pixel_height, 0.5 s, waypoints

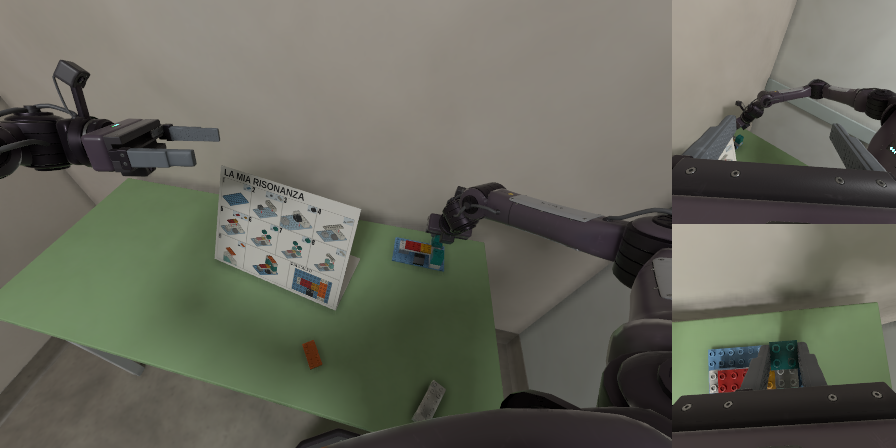R 321 671 555, 12 88 45, 97 -1 -25, 30. L -199 234 362, 100 7 7, 9 -30 -95, 110. Base. Head -16 48. Camera 751, 0 75 66, 100 0 0

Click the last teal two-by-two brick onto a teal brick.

R439234074500500500470 L199144517500500500500 B500500500
